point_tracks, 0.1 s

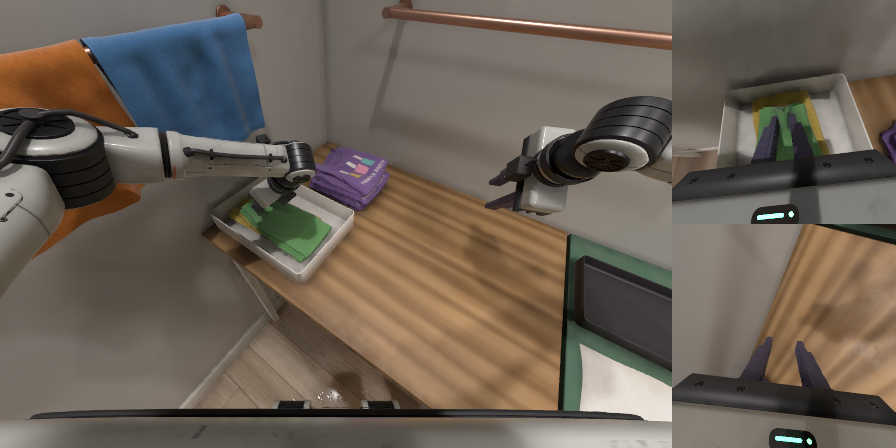R 353 -67 501, 15 11 98, -22 97 -8, 44. L -213 -56 638, -55 24 80, 56 -61 56, 20. Base. Head 0 50. Camera 1280, 0 -64 -77
0: (532.3, 175.6, 0.384)
1: (496.6, 179.1, 0.504)
2: (491.9, 206.7, 0.499)
10: (273.4, 187.9, 0.542)
11: (264.7, 199.3, 0.649)
12: (254.0, 207.4, 0.627)
base: (0.000, 0.000, 0.000)
head: (0.001, 0.872)

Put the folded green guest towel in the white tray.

0: (532.3, 175.5, 0.384)
1: (496.6, 179.0, 0.504)
2: (491.9, 206.6, 0.499)
10: (273.6, 187.8, 0.542)
11: (265.8, 198.4, 0.652)
12: (252.8, 208.3, 0.624)
